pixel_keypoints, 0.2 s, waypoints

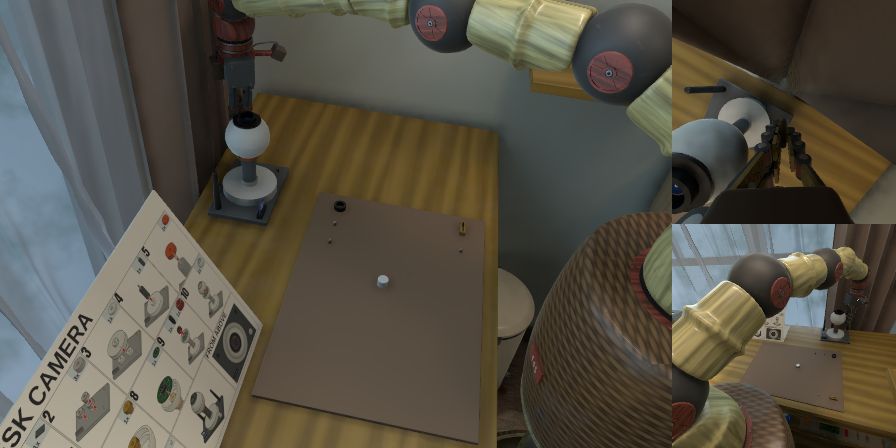R -195 -190 1232, -7 72 69, -32 -67 67, 8. Camera 829, 6 -72 -69

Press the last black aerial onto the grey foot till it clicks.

R401285503404367505402358501
